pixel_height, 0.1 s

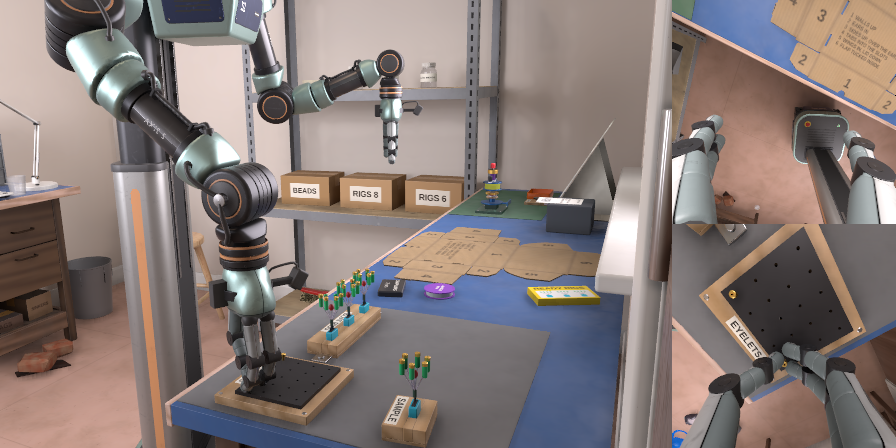R -118 355 711, 0 100 0, 55 1 -83, 0, tips 0 -9 145, 12 6 146, -12 9 147. L 142 180 1608, 0 100 0, -6 0 -100, 126, tips 0 75 145, 12 -74 147, -12 -74 147. Base. Camera 389, -1 22 98, 100 3 0

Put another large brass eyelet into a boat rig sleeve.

R250371038500500500500t500501500i500500500m500498499 L390154209500500500500 B500500500
